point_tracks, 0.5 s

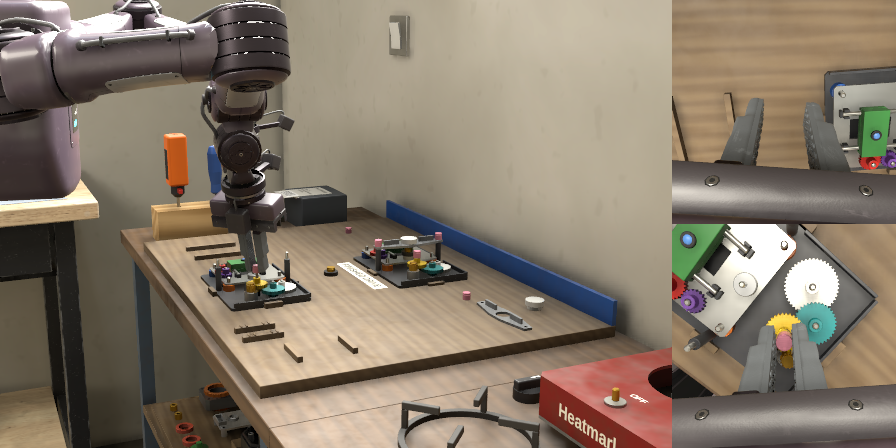R -130 63 1465, 10 88 46, 93 9 -37, 12. L -150 -30 1659, 16 95 26, 24 22 -95, 30. Base. Camera 487, -1 -97 -24
0: (244.8, 196.1, 1.409)
1: (247.0, 260.8, 1.471)
2: (264.3, 262.8, 1.459)
10: (241.9, 143.8, 1.627)
11: (256.0, 209.8, 1.635)
12: (251.9, 204.2, 1.683)
base: (0.000, 0.000, 0.000)

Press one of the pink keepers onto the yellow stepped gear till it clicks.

0: (245.1, 201.2, 1.411)
1: (250.6, 266.0, 1.470)
2: (261.5, 267.3, 1.463)
10: (241.8, 143.8, 1.627)
11: (256.0, 209.8, 1.635)
12: (251.8, 204.2, 1.683)
